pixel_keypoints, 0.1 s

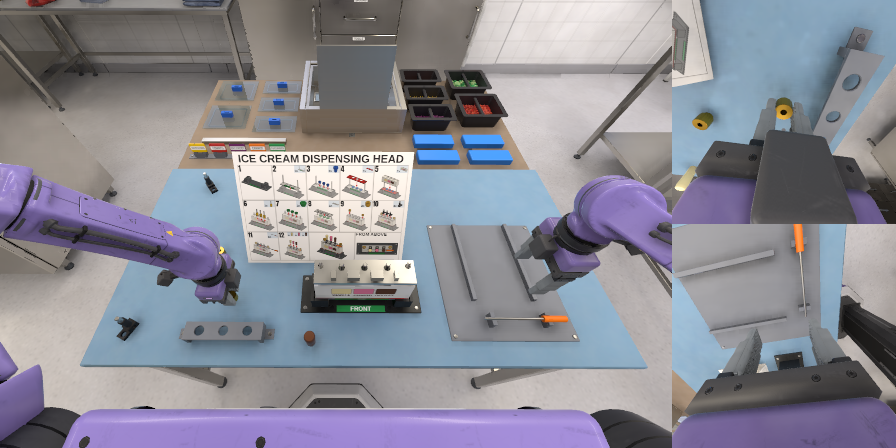R 394 95 566, 0 57 82, 0 82 -57, 67. L -254 170 675, 0 57 82, -1 82 -57, 24. Base. Head 0 55. Camera 694, 0 -57 -82

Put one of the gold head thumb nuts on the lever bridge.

R735523498685541499702601499 L373551412392595435394583416 B500500500 E500499
